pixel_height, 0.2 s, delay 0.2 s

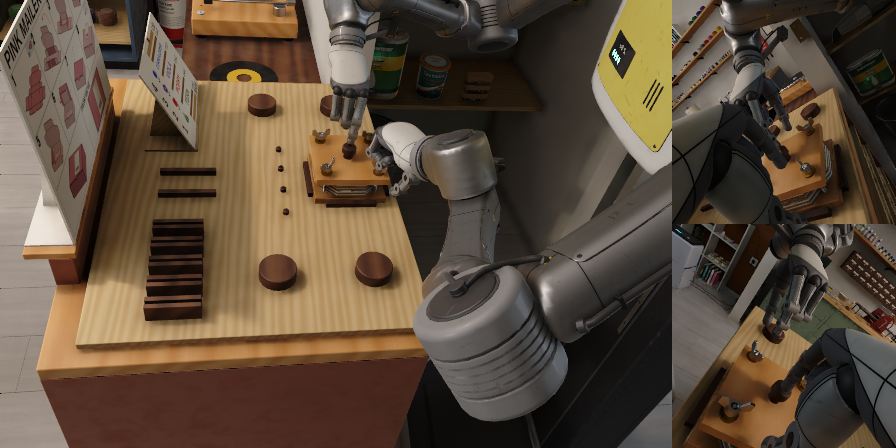R 96 632 914, 0 98 -19, 4 -19 -98, 33, tips 13 17 134, 16 84 135, 7 48 81, -11 43 71. L 160 621 786, -15 94 31, 41 34 -85, 32, tips 13 -17 135, 16 -83 135, 7 -47 80, -11 -44 71. Base. Camera 735, 8 69 72, 99 -11 0

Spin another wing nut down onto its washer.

R348131099502500500498t499500500i500496500m500500499r500500500 L340162117501513499501t500500500i500499500m500500500r500500499 B500500500
